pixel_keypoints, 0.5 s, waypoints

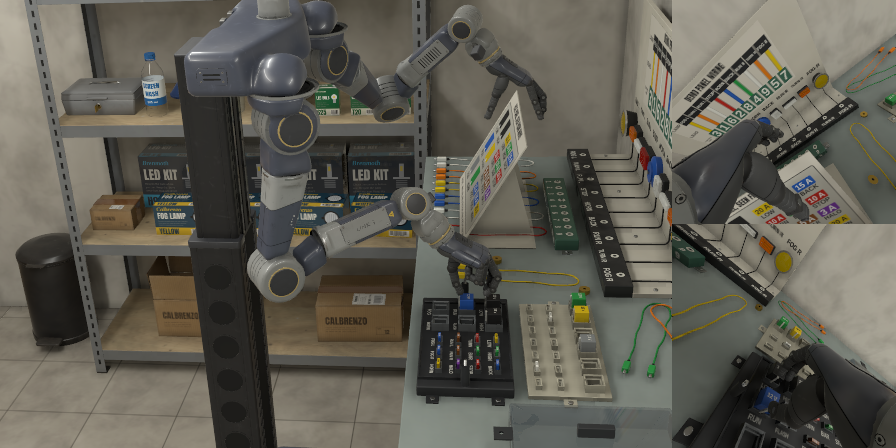R 285 134 1922, 12 90 42, 98 -4 -18, 38, tips 16 19 124, 24 73 126, 6 73 125, -10 42 57, -22 41 52. L 409 -251 2129, 5 90 43, -99 -1 14, 96, tips 15 12 123, 21 -106 124, 4 -106 125, -13 -107 122, -28 -104 102. Base. Camera 1035, -5 -90 -43

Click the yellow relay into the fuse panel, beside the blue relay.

R731525478715603478748602478t499499500i500502500m500501500r500499509l500499506 L679260500 B500500500
